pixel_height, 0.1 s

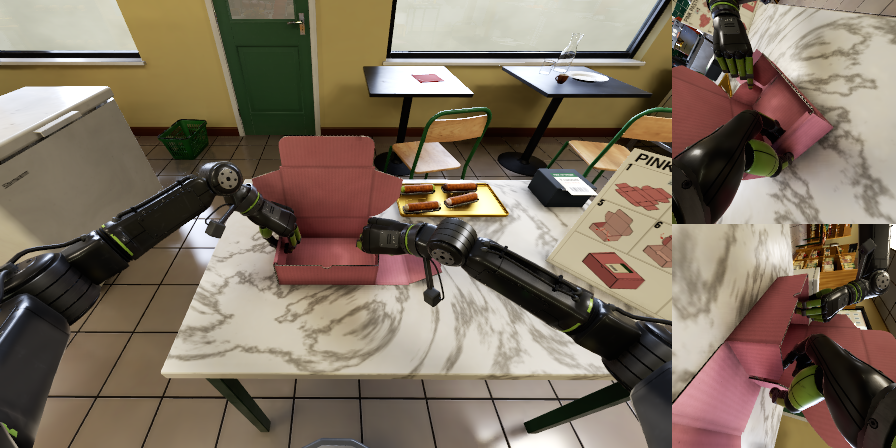R 93 481 440, 1 70 71, -100 -3 4, 20, tips 15 22 124, 15 71 125, 7 43 72, -10 40 63, -22 40 57. L -136 498 441, -8 99 15, -99 -9 8, 5, tips 16 -40 124, 23 -61 124, 7 -59 125, -10 -43 56, -22 -42 51. Base. Camera 547, 0 69 72, 100 0 0

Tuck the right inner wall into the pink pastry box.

R377237093486499503501t500500500i500501500m500501502r500500502l500500501 L280246050500500500495t501482493i499504499m499513494r500500500l500500500 B500500500
